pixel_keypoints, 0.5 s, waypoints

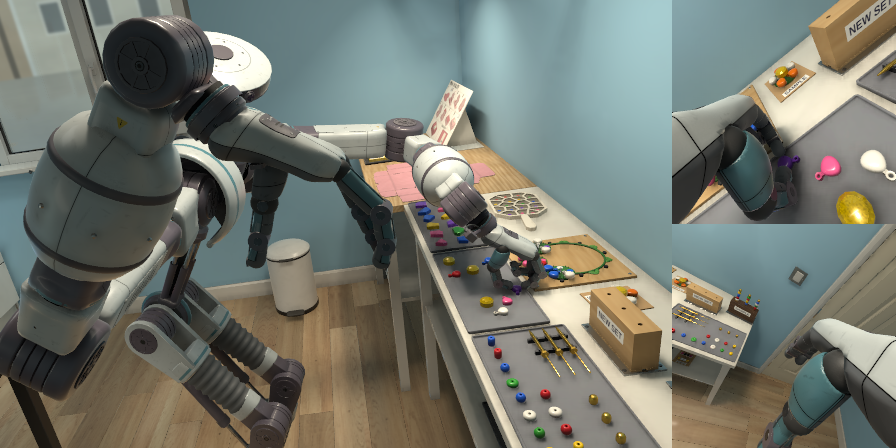R -21 29 598, 14 92 37, 98 -7 -19, 119, tips 21 -14 152, 30 130 154, 6 130 155. L 440 156 1303, 13 92 38, -99 8 14, 6, tips 24 -38 133, 27 -75 135, 9 -54 86. Camera 1546, -13 -92 -37

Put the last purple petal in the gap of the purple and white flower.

R463381500t500500500i500500500m500500500 L682511504677578504686578504t500495498i501505498m500499493
